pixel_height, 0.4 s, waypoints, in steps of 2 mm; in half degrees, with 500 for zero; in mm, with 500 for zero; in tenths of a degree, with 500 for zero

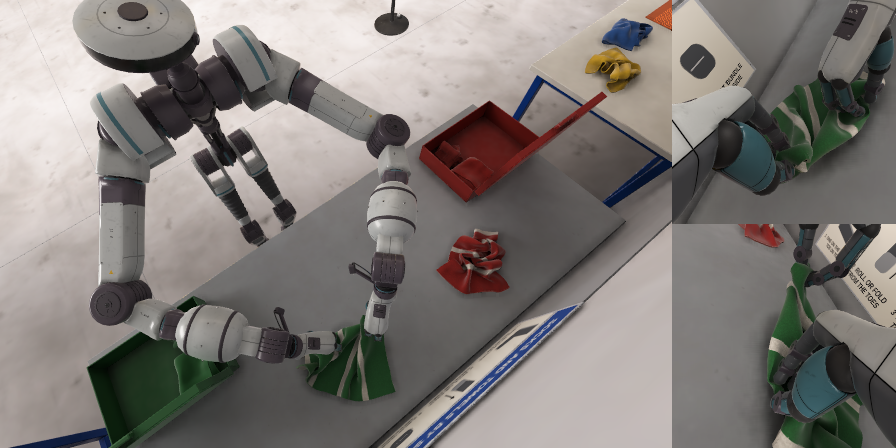R -119 1143 93, 3 100 0, 100 -3 -1, 11, tips 21 40 154, 30 72 155, 6 72 155. L 44 1061 148, 1 100 1, 14 -1 99, 0, tips 22 -50 152, 30 -73 153, 6 -69 154. Base. Camera 1988, -6 90 42, 100 7 0

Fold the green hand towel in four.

R325342420500500501491t501509497i500496498m500493499 L373322464500500500499t503474488i499516494m501510495 B500500500
